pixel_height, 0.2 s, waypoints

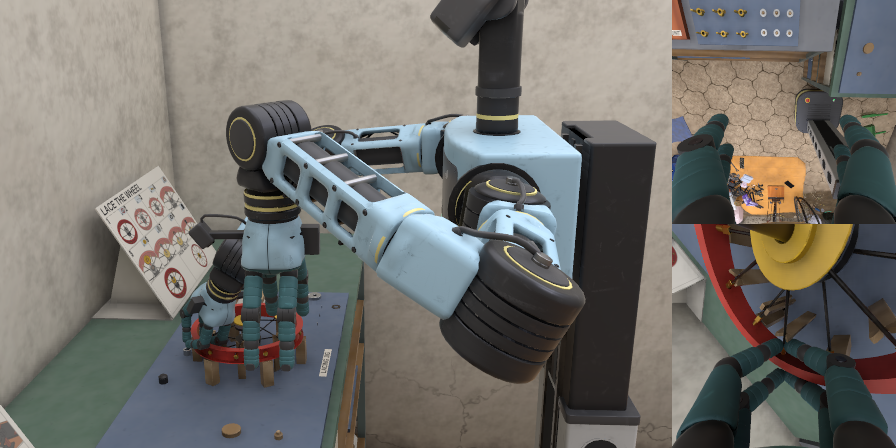R -272 596 1206, -44 83 33, 51 54 -67, 0, tips 19 -8 130, 19 8 130, -19 7 129, -19 -6 129. L -71 350 725, 0 100 0, 8 0 100, 112, tips 19 66 131, 19 -66 131, -19 -66 131, -19 66 131. Base. Camera 683, -1 30 95, 100 2 0

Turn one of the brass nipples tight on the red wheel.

R196337088500500500504t500498500i500502500m500502500r500498500 L278329334 B500500500
